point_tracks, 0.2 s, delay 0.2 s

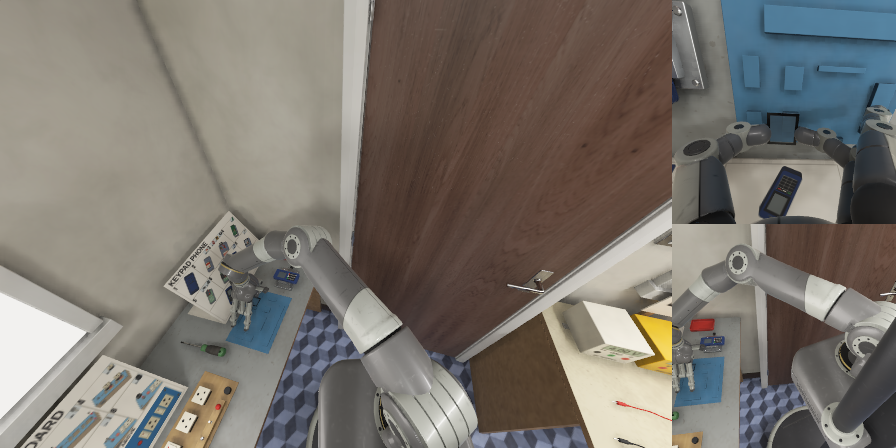R -371 350 1009, 0 71 71, -26 68 -69, 28, tips 0 -28 158, 30 112 168, 0 23 159, -30 111 168. Base. Camera 1000, 0 -70 -71
0: (245.2, 287.1, 0.924)
1: (255.3, 295.8, 1.025)
2: (249.9, 305.6, 0.992)
3: (0.000, -0.028, 0.158)
4: (0.030, 0.112, 0.168)
5: (0.000, 0.023, 0.159)
6: (-0.030, 0.111, 0.168)
base: (0.000, 0.000, 0.000)

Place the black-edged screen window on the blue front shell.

0: (260.7, 270.2, 0.961)
1: (268.8, 280.5, 1.061)
2: (264.4, 288.9, 1.030)
3: (0.000, -0.026, 0.157)
4: (0.030, 0.117, 0.163)
5: (0.000, 0.022, 0.159)
